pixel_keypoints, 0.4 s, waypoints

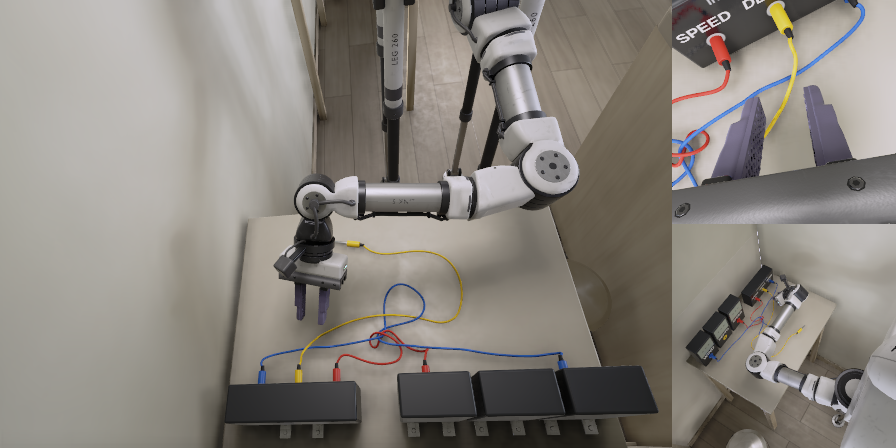R -45 165 706, -5 93 35, -96 -15 24, 30. Base. Camera 782, -14 -48 -87

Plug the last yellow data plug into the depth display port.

R514514494500603510481578523 B500500500
